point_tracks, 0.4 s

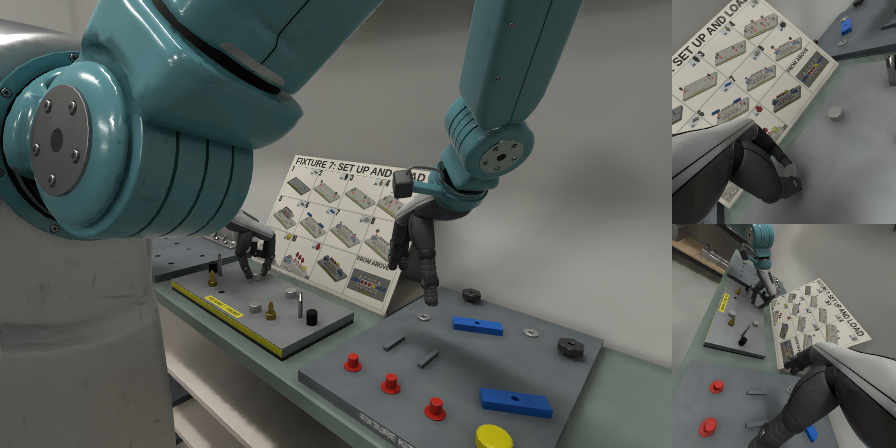R 103 73 524, -4 97 26, -21 -26 94, 96, tips 15 -12 123, 21 106 124, 4 106 125. L -167 100 822, -3 97 25, -84 11 -53, 9, tips 15 -29 125, 16 -60 126, 7 -45 63. Base. Camera 355, 4 -97 -25
0: (419.8, 189.0, 0.494)
1: (430.0, 295.1, 0.470)
2: (395.9, 261.5, 0.579)
3: (0.015, -0.012, 0.123)
4: (0.021, 0.106, 0.124)
5: (0.004, 0.106, 0.125)
10: (255.4, 214.9, 0.791)
11: (250.0, 271.1, 0.814)
12: (262.7, 268.7, 0.829)
13: (0.015, -0.029, 0.125)
14: (0.016, -0.060, 0.126)
15: (0.007, -0.045, 0.063)
base: (0.000, 0.000, 0.000)

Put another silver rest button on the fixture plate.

10: (255.3, 217.3, 0.792)
11: (252.0, 272.9, 0.818)
12: (260.9, 271.3, 0.828)
13: (0.016, -0.041, 0.122)
14: (0.017, -0.049, 0.122)
